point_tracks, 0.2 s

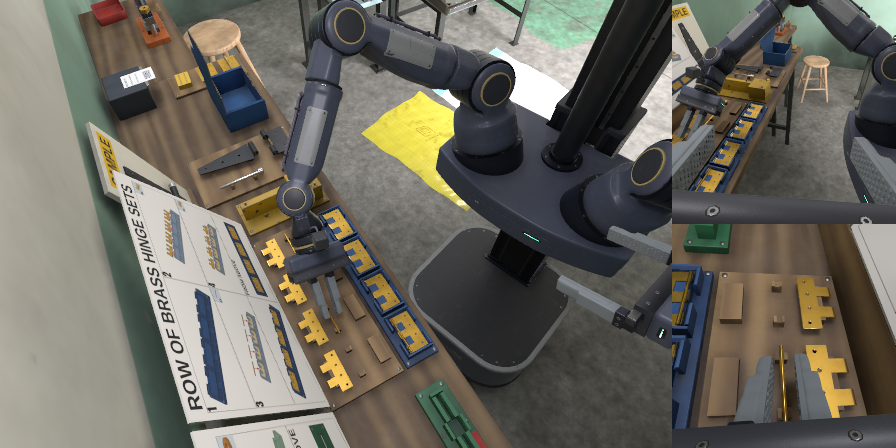R -10 164 839, 29 95 9, -88 30 -36, 16. L 342 48 580, -60 -42 68, 77 -53 36, 110. Base. Camera 824, -6 -57 -82
0: (311.4, 249.3, 0.828)
1: (338.2, 305.0, 0.845)
2: (321.3, 312.0, 0.832)
10: (698.7, 309.0, 0.498)
11: (619.3, 232.9, 0.603)
12: (564.4, 287.6, 0.556)
base: (0.000, 0.000, 0.000)

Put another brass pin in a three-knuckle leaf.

0: (311.7, 250.7, 0.833)
1: (338.6, 306.0, 0.849)
2: (322.0, 313.1, 0.836)
10: (698.8, 308.9, 0.498)
11: (619.3, 233.0, 0.603)
12: (564.5, 287.5, 0.556)
